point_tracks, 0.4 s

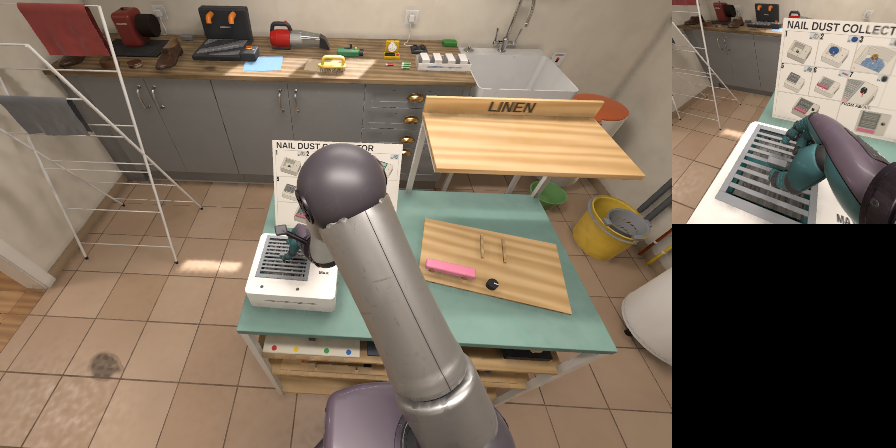R -139 71 883, -56 50 66, 10 -75 65, 28, tips 15 17 124, 15 77 126, 6 44 72, -10 41 65, -21 40 59. Base. Camera 847, 0 -64 -76
0: (307.7, 227.2, 0.804)
1: (284.9, 254.4, 0.867)
2: (288.4, 241.0, 0.898)
3: (0.015, 0.017, 0.124)
4: (0.015, 0.077, 0.126)
5: (0.006, 0.044, 0.072)
6: (-0.010, 0.041, 0.065)
7: (-0.021, 0.040, 0.059)
base: (0.000, 0.000, 0.000)

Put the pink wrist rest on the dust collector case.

0: (341.0, 218.7, 0.769)
1: (315.0, 247.5, 0.833)
2: (318.0, 233.5, 0.865)
3: (0.015, 0.016, 0.124)
4: (0.015, 0.076, 0.125)
5: (0.006, 0.044, 0.074)
6: (-0.010, 0.040, 0.066)
7: (-0.022, 0.039, 0.059)
